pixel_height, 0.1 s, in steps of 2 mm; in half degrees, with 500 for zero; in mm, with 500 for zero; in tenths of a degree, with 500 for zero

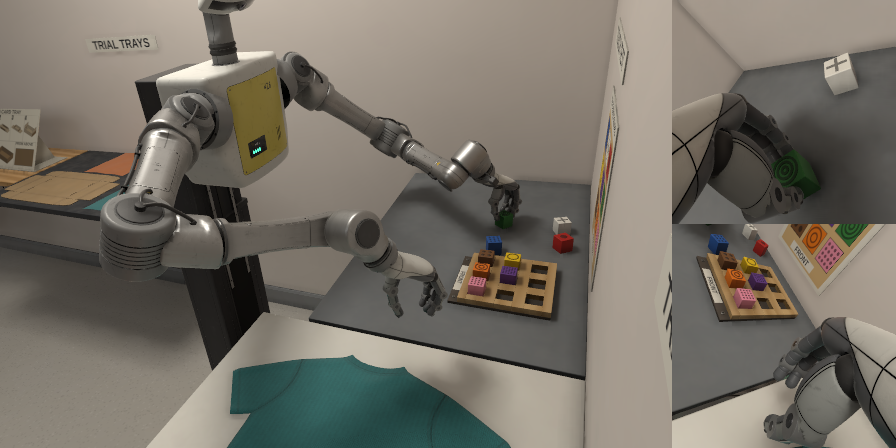R 83 616 786, -2 100 1, 96 2 27, 38, tips 14 24 134, 25 78 136, 7 78 136, -11 79 131. L 418 708 1297, 2 100 0, -90 2 -43, 31, tips 15 -27 134, 25 -74 136, 7 -74 135, -11 -68 131. Base. Camera 1528, -5 47 88, 99 11 0

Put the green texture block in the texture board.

R411305456t500500500i499500500m500501500r500500500 L504207420500500500485t501483496i499511497m499507498r500500500 B500500500
